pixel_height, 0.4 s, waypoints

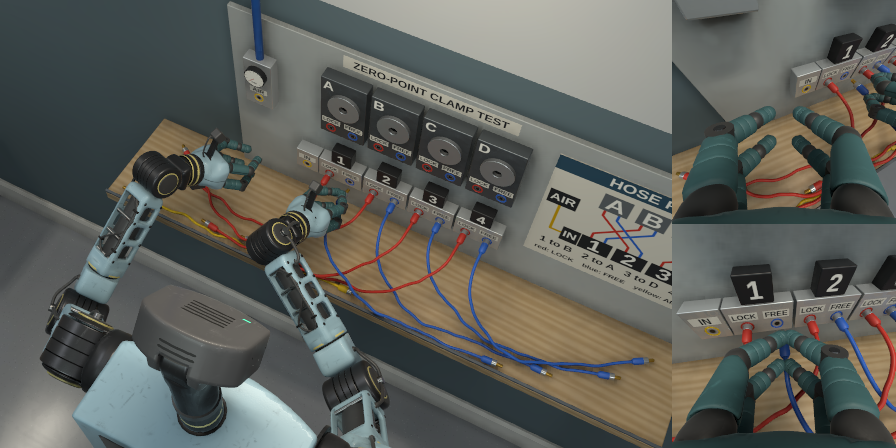R 27 1415 934, 52 47 71, 81 0 -59, 0, tips 19 -2 130, 19 7 132, -19 6 132, -19 -6 132. L -147 1385 1005, 67 53 52, 62 0 -79, 17, tips 19 17 131, 19 -16 131, -19 -16 131, -19 17 131. Base. Camera 1559, 2 85 53, 100 -2 0

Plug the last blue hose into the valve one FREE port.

R335195145501492500500t500531476i500454458m500455458r500545458 L246161174500498500499r500500500 B500500500
